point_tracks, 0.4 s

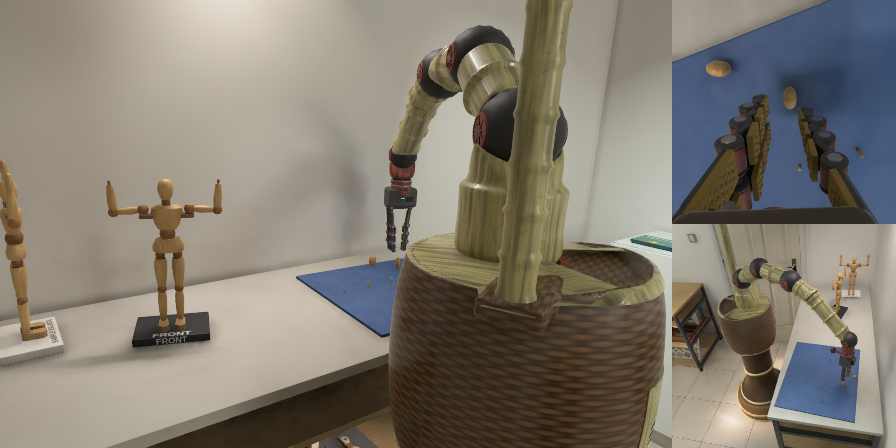R 193 63 1580, -3 97 22, 97 -2 23, 26. Base. Camera 1341, 3 -97 -24
0: (398.8, 205.4, 1.553)
1: (389.6, 243.3, 1.574)
2: (403.5, 242.8, 1.585)
base: (0.000, 0.000, 0.000)

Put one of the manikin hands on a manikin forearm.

0: (399.4, 207.5, 1.558)
1: (390.1, 245.1, 1.581)
2: (403.8, 244.6, 1.592)
